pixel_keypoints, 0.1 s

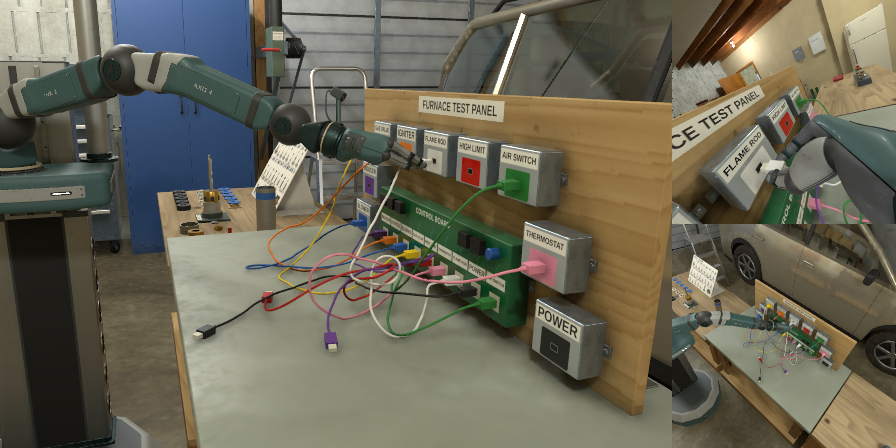R 142 -110 1039, 87 29 41, 35 23 -91, 6, tips 16 31 125, 16 59 126, 7 45 62. Base. Camera 395, 0 -97 -24

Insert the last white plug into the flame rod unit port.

R523372501578405498583407504t500510497i501491497m500500500 B500500500
